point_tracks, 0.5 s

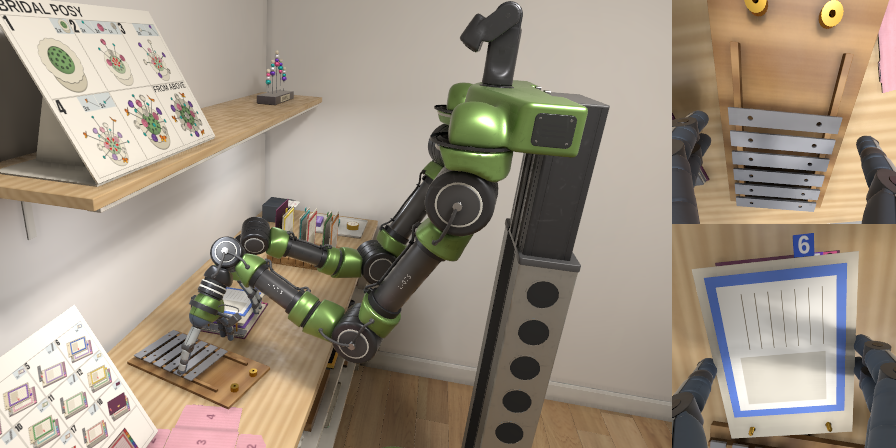R -286 219 1358, -5 89 46, 98 14 -16, 126, tips 0 -73 145, 12 71 147, -12 71 147. L -304 296 1142, -12 91 39, -45 30 -84, 126, tips 0 79 143, 12 -77 144, -12 -77 144. Base. Camera 760, 6 -93 -36
0: (230.1, 265.1, 1.303)
1: (207.6, 297.5, 1.370)
2: (257.2, 306.0, 1.346)
3: (0.000, -0.073, 0.145)
4: (0.012, 0.071, 0.147)
5: (-0.012, 0.071, 0.147)
10: (206.2, 305.8, 1.095)
11: (182.9, 366.3, 1.080)
12: (225.0, 334.0, 1.203)
13: (0.000, 0.079, 0.143)
14: (0.012, -0.077, 0.144)
15: (-0.012, -0.077, 0.144)
base: (0.000, 0.000, 0.000)

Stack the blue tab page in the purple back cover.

0: (230.2, 272.7, 1.312)
1: (210.2, 305.0, 1.377)
2: (254.7, 312.7, 1.356)
3: (0.000, -0.066, 0.148)
4: (0.012, 0.065, 0.148)
5: (-0.012, 0.067, 0.149)
10: (207.0, 314.9, 1.104)
11: (183.3, 375.1, 1.087)
12: (225.2, 342.8, 1.211)
14: (0.012, -0.078, 0.144)
